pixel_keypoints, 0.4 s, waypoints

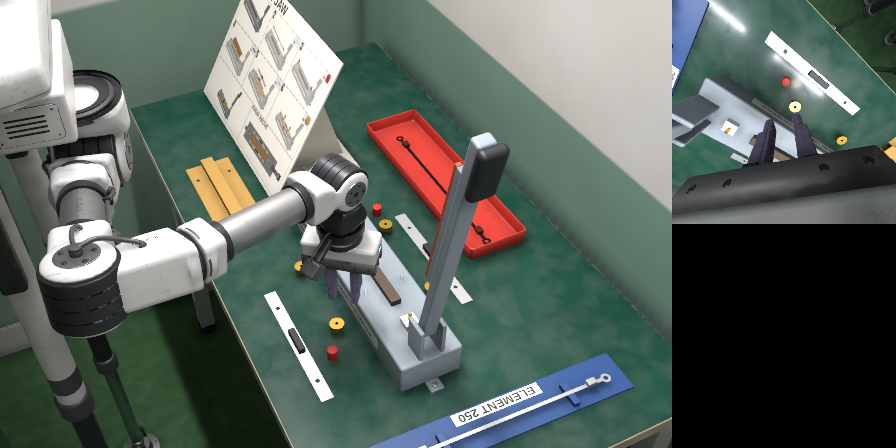R 13 105 1254, 4 72 69, -97 -15 22, 24. Base. Camera 1055, -3 -73 -69

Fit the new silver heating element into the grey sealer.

R493597435508691433485669445
